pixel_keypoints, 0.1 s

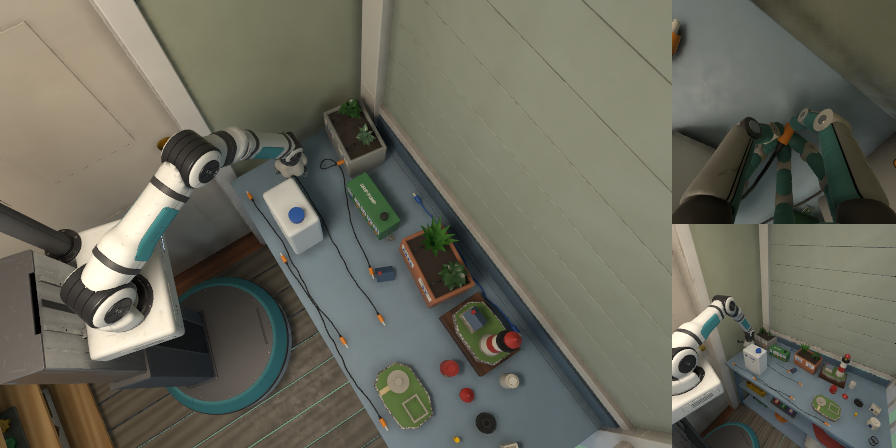R -151 -183 1569, -4 18 98, 98 -20 8, 11, tips 0 -13 146, 24 -8 146, 8 11 146, -8 11 146, -13 -5 146. Base. Camera 1474, -4 -32 -95

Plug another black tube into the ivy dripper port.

R454403498453421499458418498t500511494i485505493m492486490r508488492l514505491 B500500500
